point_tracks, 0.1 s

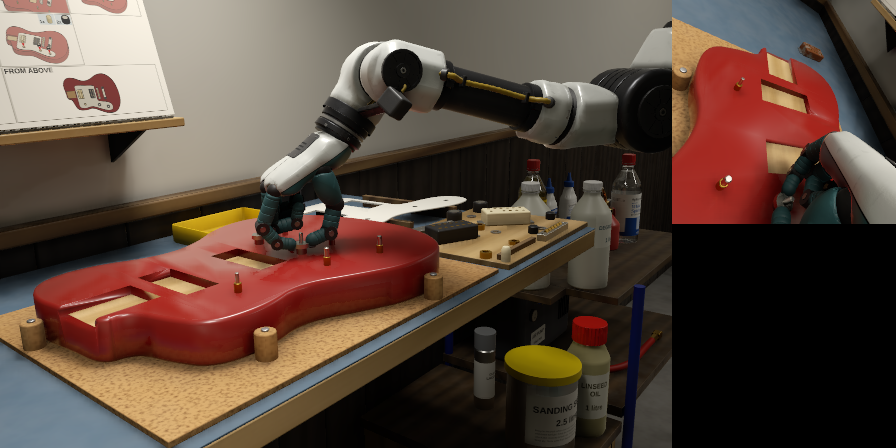R -41 32 741, 4 97 24, -95 11 -30, 4, tips 18 33 106, 18 60 108, 7 45 69, -10 41 63, -22 41 56. Base. Camera 258, -4 -97 -24
0: (294.1, 147.4, 0.713)
1: (309.4, 248.7, 0.745)
2: (289.7, 251.2, 0.738)
3: (0.018, 0.033, 0.106)
4: (0.018, 0.060, 0.108)
5: (0.007, 0.045, 0.069)
6: (-0.010, 0.041, 0.063)
7: (-0.022, 0.041, 0.056)
base: (0.000, 0.000, 0.000)

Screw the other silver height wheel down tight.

0: (293.8, 147.9, 0.712)
1: (310.9, 249.1, 0.745)
2: (287.3, 252.1, 0.737)
3: (0.019, 0.030, 0.106)
4: (0.018, 0.064, 0.108)
6: (-0.010, 0.041, 0.062)
7: (-0.021, 0.041, 0.056)
